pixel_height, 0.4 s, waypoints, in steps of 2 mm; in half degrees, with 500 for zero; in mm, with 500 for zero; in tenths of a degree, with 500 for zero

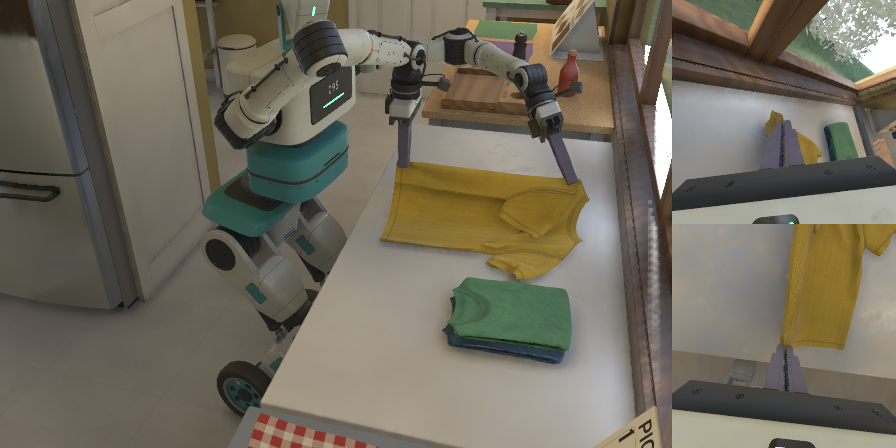R 141 715 1414, 0 100 0, -30 0 -95, 4. L 505 716 1305, 26 67 -70, -23 -66 -71, 4. Base. Camera 1601, -2 53 85, 100 3 0

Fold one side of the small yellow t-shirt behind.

R406166426500500500496 L569184426512501499496 B500500500
